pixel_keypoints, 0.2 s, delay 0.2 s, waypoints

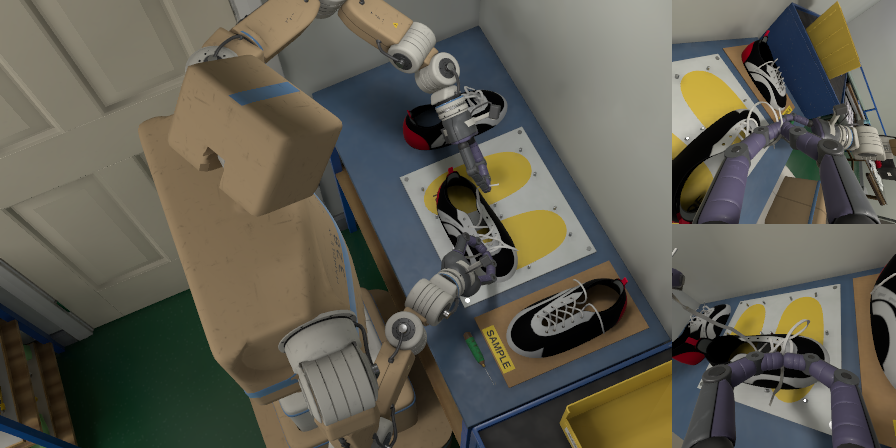R 304 54 1652, 58 -37 73, 54 84 -1, 0, tips 0 -8 130, 0 5 131. L 290 -76 1600, 41 91 9, -38 25 -89, 0, tips 0 3 146, 0 -7 148. Base. Camera 1660, -12 -41 -90

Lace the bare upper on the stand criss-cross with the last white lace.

R652581496664503478671512482t500506497i500491495 L600388520623471510627470509t500480488i500534478 B501500500
